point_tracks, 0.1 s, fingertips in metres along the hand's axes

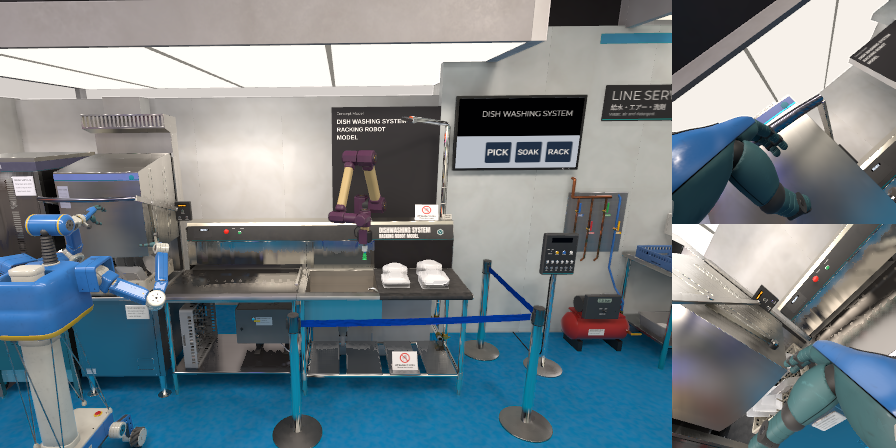R -1203 136 2492, -96 -1 27, 27 5 96, 96, tips 15 -12 123, 21 106 124, 4 106 125. L -1457 -44 2429, 17 29 94, -8 96 -28, 70, tips 15 -4 124, 21 -89 126, 4 -89 125. Base. Camera 2010, -1 -97 -24
0: (162.4, 244.8, 2.460)
1: (139.8, 244.4, 2.437)
2: (153.1, 244.3, 2.548)
3 thumb: (0.015, -0.012, 0.123)
4 index: (0.021, 0.106, 0.124)
5 middle: (0.004, 0.106, 0.125)
10: (86.1, 209.8, 2.316)
11: (99.1, 222.8, 2.417)
12: (102.7, 209.0, 2.442)
13 thumb: (0.015, -0.004, 0.124)
14 index: (0.021, -0.089, 0.126)
15 middle: (0.004, -0.089, 0.125)
base: (0.000, 0.000, 0.000)

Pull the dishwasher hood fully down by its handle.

0: (162.3, 244.8, 2.460)
1: (139.7, 244.4, 2.437)
2: (153.1, 244.3, 2.548)
10: (85.8, 200.7, 2.303)
11: (98.9, 214.2, 2.404)
12: (102.5, 200.4, 2.429)
14 index: (0.021, -0.090, 0.125)
